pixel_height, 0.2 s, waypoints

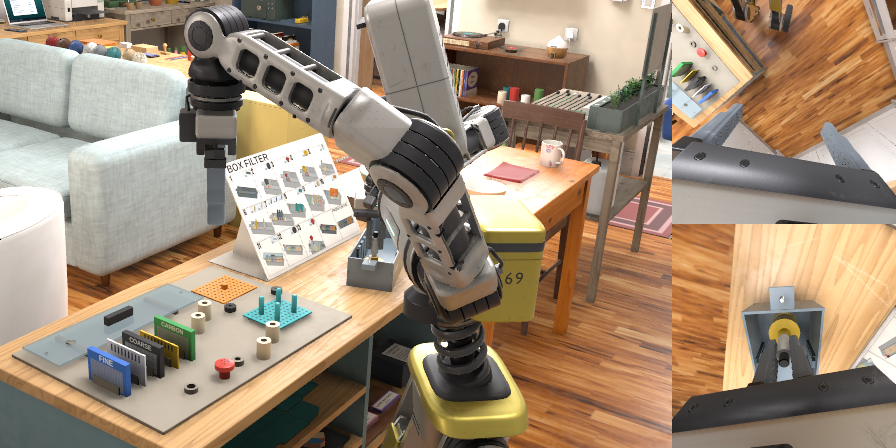R 132 775 1927, 0 100 0, -100 0 6, 17. L -134 366 1038, 0 100 0, 12 0 -99, 110. Base. Camera 878, 2 35 94, 100 -5 0

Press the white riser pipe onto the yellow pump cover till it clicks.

R374245097500500500483
